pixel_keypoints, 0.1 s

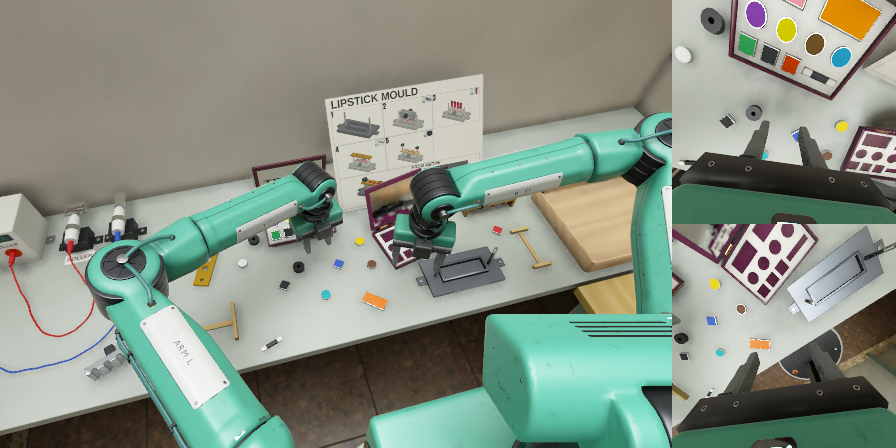R 167 77 868, 0 61 79, 98 15 -12, 74. L -44 47 989, 0 60 80, 89 -37 27, 43. Base. Camera 886, 0 -61 -80

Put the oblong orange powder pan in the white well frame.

R563523521535563522578580515 L454492487470531488446546488 B500500500
